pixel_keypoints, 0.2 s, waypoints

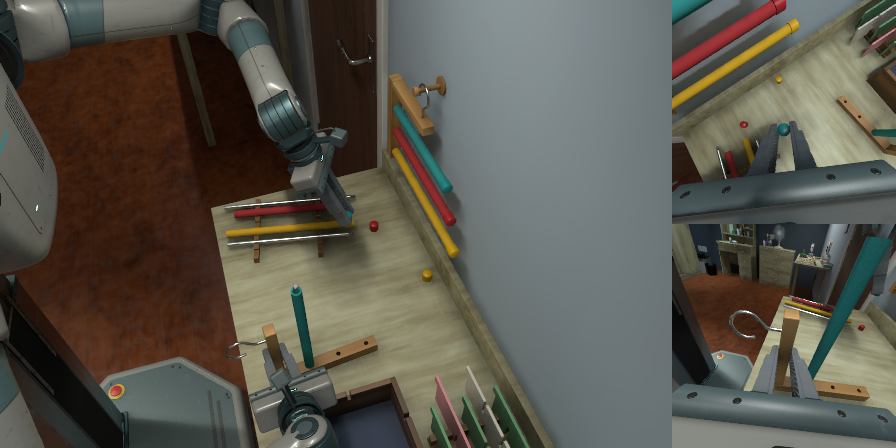R -110 237 1034, -30 -30 91, 93 -30 21, 19. L 19 -19 1150, 44 65 62, -17 74 -65, 20. Base. Camera 1029, -6 -67 -74

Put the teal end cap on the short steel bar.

R454747501434695503444690499 L470430436497502445499491434 B500500500
